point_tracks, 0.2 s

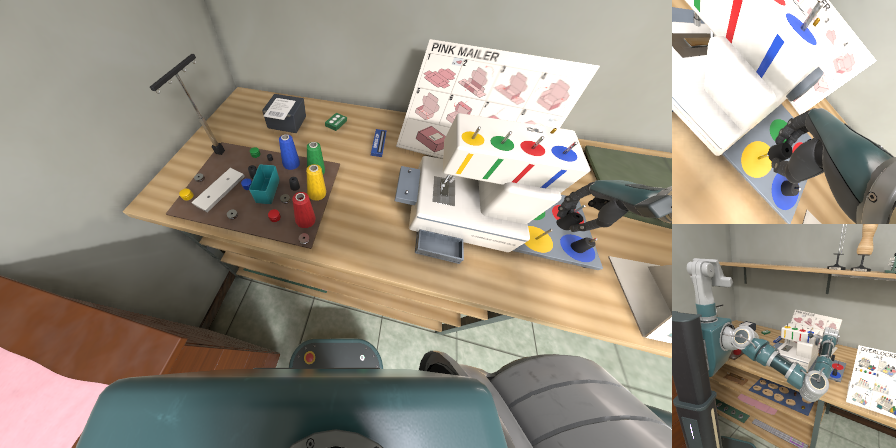R 521 -11 494, 0 52 85, -2 -85 52, 20, tips 15 28 124, 24 63 125, 6 63 125, -10 42 56, -22 41 51. Base. Head 0 59. Camera 541, 0 -52 -86
0: (632.9, 181.2, 0.391)
1: (576.5, 226.0, 0.483)
2: (566.2, 210.6, 0.504)
3: (0.015, 0.028, 0.124)
4: (0.024, 0.063, 0.125)
5: (0.006, 0.063, 0.125)
6: (-0.010, 0.042, 0.056)
7: (-0.022, 0.041, 0.051)
base: (0.000, 0.000, 0.000)
head: (-0.001, 1.027)

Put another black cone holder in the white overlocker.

0: (620.1, 185.7, 0.408)
1: (566.3, 225.4, 0.503)
2: (560.4, 216.0, 0.517)
3: (0.016, 0.040, 0.121)
4: (0.023, 0.057, 0.123)
5: (0.006, 0.057, 0.123)
7: (-0.021, 0.041, 0.051)
